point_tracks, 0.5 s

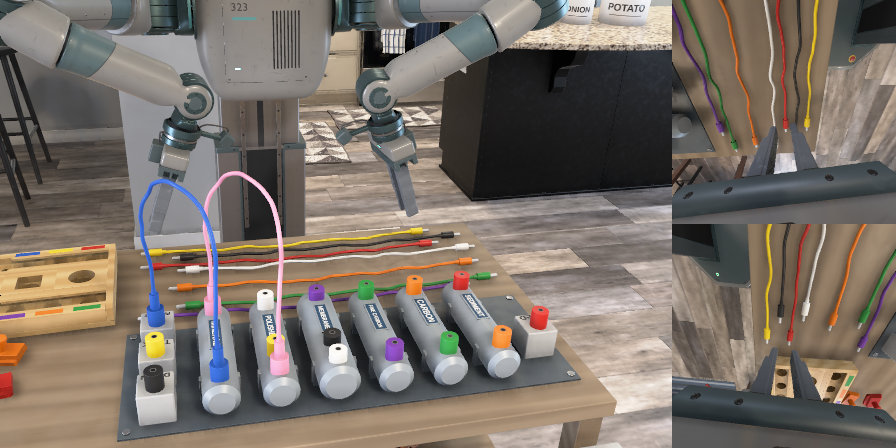R -347 -5 1332, -34 87 37, 16 44 -88, 24. L 148 -37 1414, 28 81 51, -32 -42 85, 24. Base. Camera 692, 2 -90 -44
0: (171.0, 164.5, 1.288)
1: (156.1, 215.4, 1.352)
2: (154.5, 225.3, 1.313)
10: (393.2, 154.4, 1.353)
11: (402.8, 200.9, 1.433)
12: (411.5, 209.5, 1.395)
base: (0.000, 0.000, 0.000)

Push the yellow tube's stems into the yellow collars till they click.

0: (187.0, 188.4, 1.368)
1: (156.2, 230.9, 1.416)
2: (156.3, 240.7, 1.378)
10: (387.2, 176.4, 1.443)
11: (411.1, 211.3, 1.523)
12: (418.4, 219.9, 1.485)
